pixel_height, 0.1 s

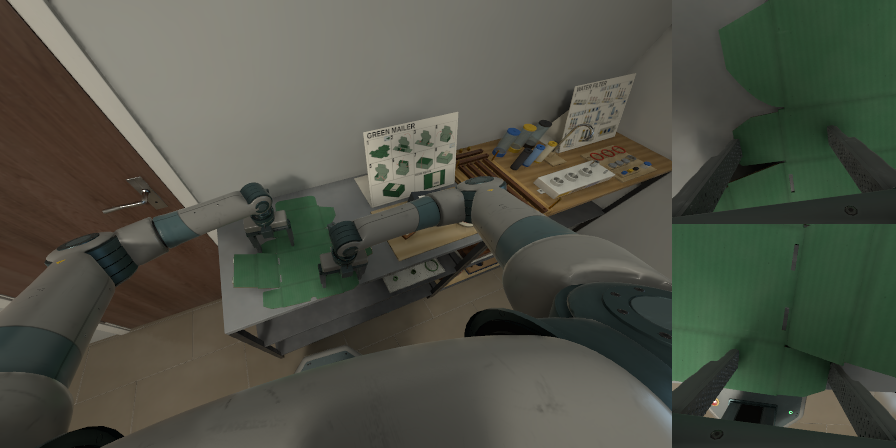R 19 723 287, -2 100 0, 97 2 24, 112. L -222 722 418, 0 100 0, 97 0 25, 107. Base. Head -14 54. Camera 737, 0 81 58, 100 0 0

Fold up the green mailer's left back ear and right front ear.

R340278013504500485497 L276245014496500513497 B500500500
